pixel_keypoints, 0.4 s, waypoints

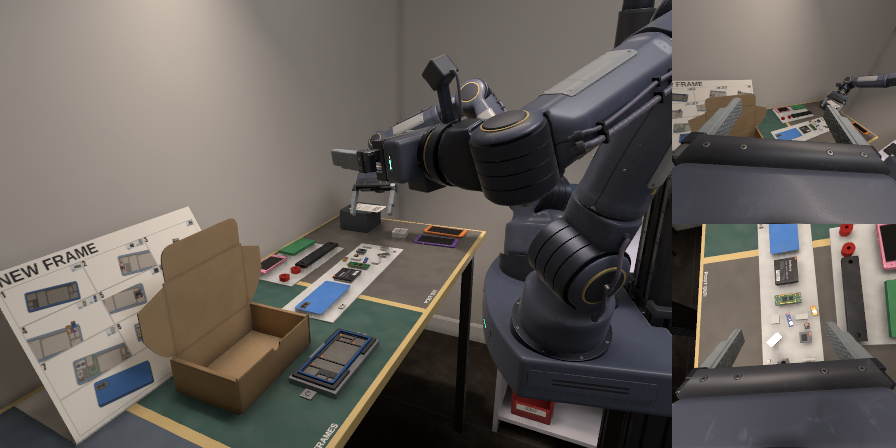R 106 -39 1364, -17 94 -29, -88 -2 47, 110. L 56 -103 610, -48 -19 86, 86 -29 42, 110. Camera 549, -4 -95 -32

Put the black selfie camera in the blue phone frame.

R526453508539507506499502496 L601393500579370500499401500
